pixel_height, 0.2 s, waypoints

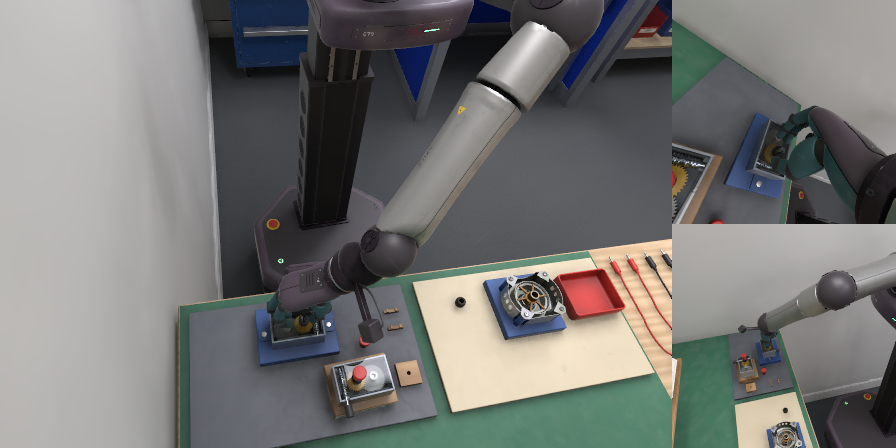R 3 717 277, 0 100 0, -100 0 -6, 29, tips 16 25 124, 24 68 125, 7 68 125, -10 41 65, -21 39 59. Camera 803, 7 83 55, 100 -9 0

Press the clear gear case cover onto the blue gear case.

R301316085500500500504t499496501i500500500m500500500r500500500l500500500
